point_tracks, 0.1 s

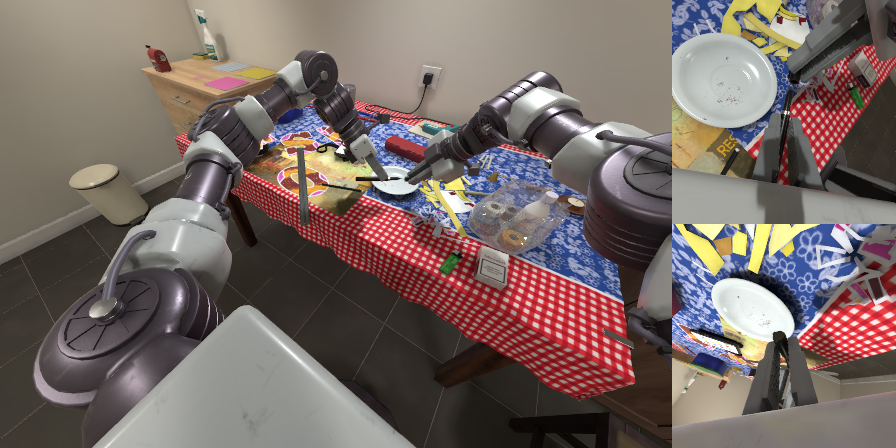R 201 -120 612, -45 30 84, 1 94 -34, 13. L 134 -123 610, 62 66 44, 1 55 -83, 11. Camera 445, 0 -68 -74
0: (446.6, 154.4, 0.512)
1: (407.8, 173.9, 0.618)
2: (409.2, 184.4, 0.607)
10: (359.1, 142.0, 0.557)
11: (385.3, 180.0, 0.597)
12: (383.1, 175.7, 0.623)

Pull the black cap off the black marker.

0: (445.9, 163.3, 0.498)
1: (407.2, 188.8, 0.598)
2: (408.6, 195.1, 0.588)
10: (357.9, 151.7, 0.544)
11: (383.9, 187.8, 0.596)
12: (382.5, 184.1, 0.611)
